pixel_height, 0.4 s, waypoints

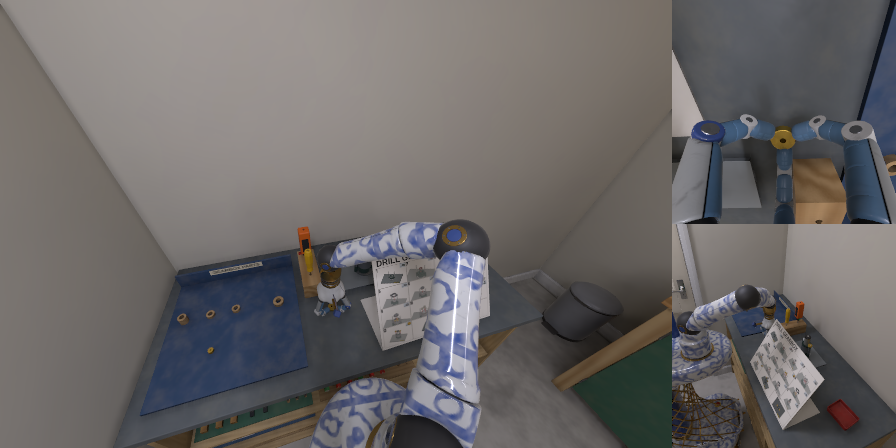R -16 708 439, 0 100 1, -96 0 30, 21, tips 0 -19 132, 15 9 132, -15 9 131. Base. Camera 754, 0 61 79, 100 0 0

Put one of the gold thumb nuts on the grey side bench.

R329317004499496501485t500504498i496498498m504498498 B500500500
